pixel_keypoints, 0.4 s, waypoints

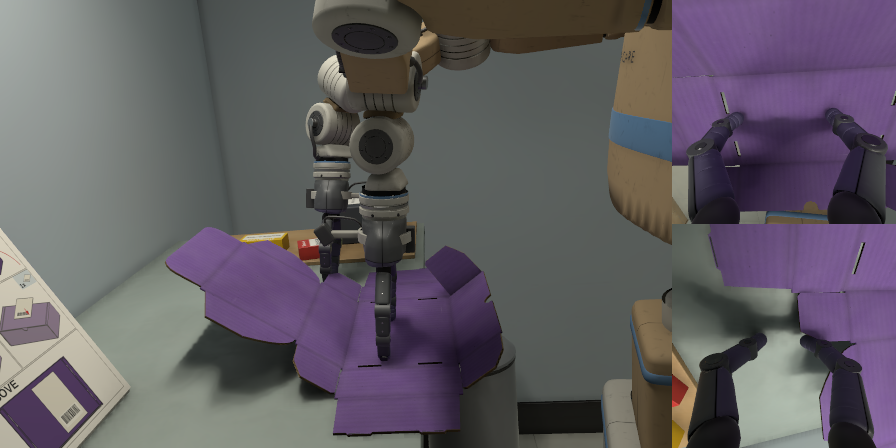R -9 77 1025, -2 100 5, -16 5 -99, 39, tips 0 -28 146, 0 27 147. L 65 132 805, 4 97 25, 14 -25 96, 97, tips 0 57 146, 0 -56 146. Base. Camera 344, -11 -96 -24

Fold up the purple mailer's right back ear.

R516439461519550465513557458t500500500i500502500 L548527502552639493547689511t500496501i500505502 B500501500
